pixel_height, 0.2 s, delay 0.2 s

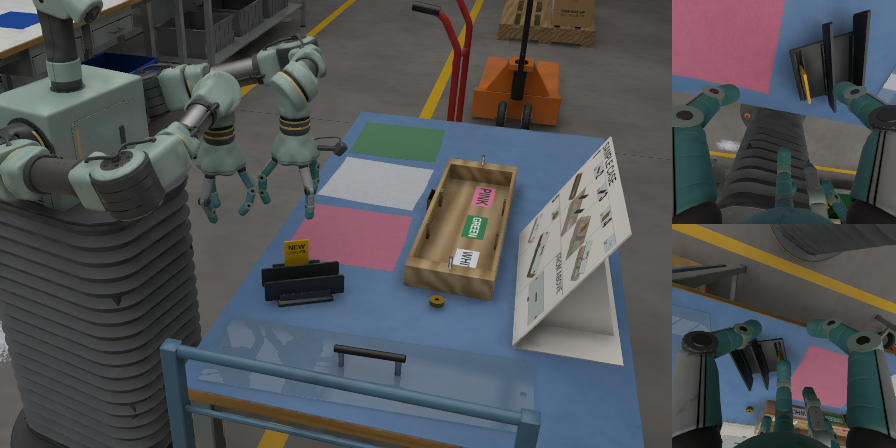R -215 679 1257, 0 100 0, 45 0 89, 55, tips 0 -35 147, 31 18 146, -31 18 146. L -73 673 1294, 0 100 1, 45 1 -89, 105, tips 0 64 147, 51 -29 147, -51 -29 147. Base. Camera 831, 1 49 87, 100 -1 0

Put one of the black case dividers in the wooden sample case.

R223208152500500500500t500500500i500500500m500500500 L302245112499526499470t500487500i484509500m516509500
